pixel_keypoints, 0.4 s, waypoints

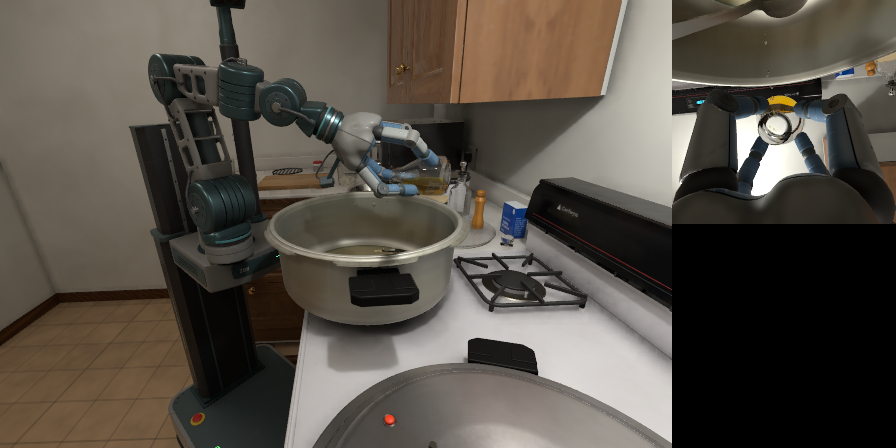R 144 -98 574, 89 42 14, 36 -87 34, 56, tips 0 -40 157, 31 0 157, 0 35 157, -44 0 157. Camera 1276, -5 -93 -35

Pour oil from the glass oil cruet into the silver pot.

R528365494573443508585406501t500523491i468500483m500467484r534500487
